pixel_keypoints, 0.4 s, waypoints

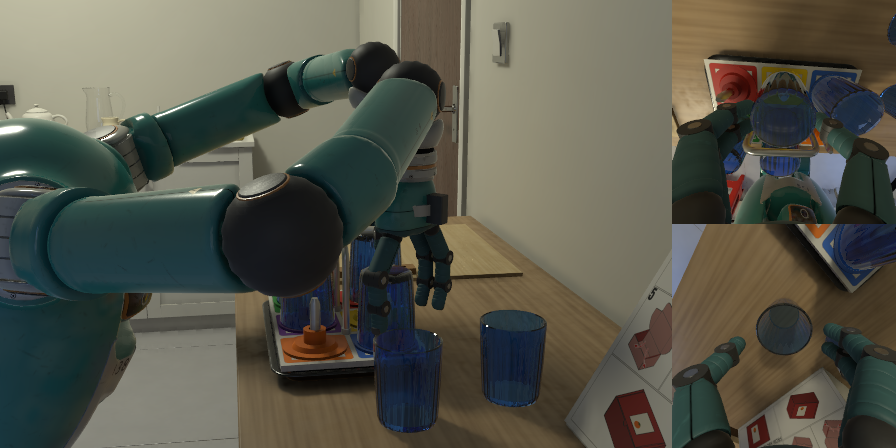R 79 92 918, 0 97 23, 61 -18 77, 87, tips 0 -53 146, 12 51 147, -12 51 147. L 56 17 1169, 2 98 22, 15 21 -97, 62, tips 0 40 145, 12 -40 146, -12 -39 147. Base. Camera 436, -1 -97 -22

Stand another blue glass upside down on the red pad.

R571465500541642498594603502t500499500i500501500m500501500 L535407503540540509531523497t500475494i500521496m500521496 B500500500
